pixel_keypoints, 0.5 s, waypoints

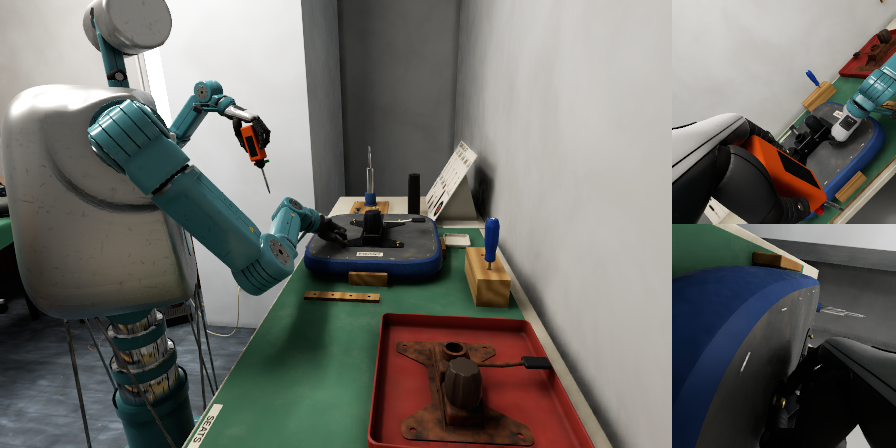R 38 54 1130, 85 51 15, 2 -32 95, 8, tips 18 29 105, 18 62 107, 6 43 71. L -253 -241 1212, 25 93 25, -93 16 33, 36, tips 15 -22 124, 21 -72 126, 4 -73 125. Base. Camera 492, -5 -95 -32

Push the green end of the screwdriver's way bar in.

R476476480511511488511506481t500501501i500502501m500500503 L410325491417386489428381491t504470490i498524492m500507498 B500500500
